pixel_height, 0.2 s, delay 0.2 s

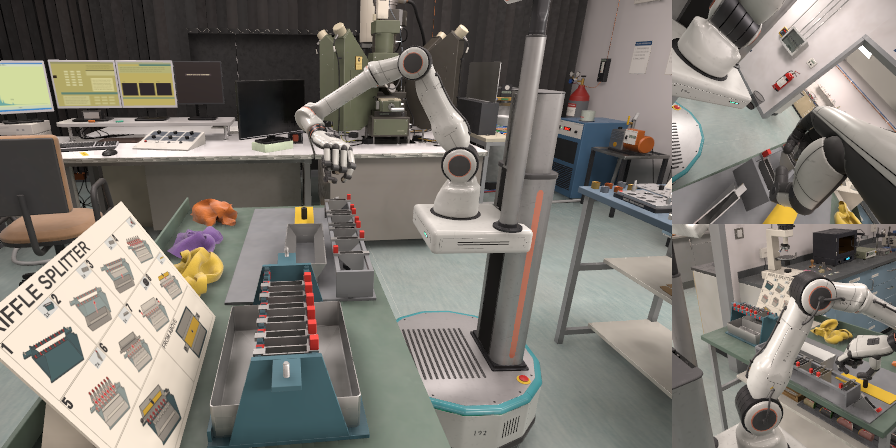R 10 379 1418, 2 92 -40, 63 -32 -71, 12, tips 24 42 154, 25 91 156, 9 62 106, -14 57 94, -30 56 85. Base. Camera 509, 0 35 94, 100 -1 0

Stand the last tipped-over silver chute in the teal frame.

R336186107489533497501t500500500i500500501m500501500r499500500l500500500 B500500500
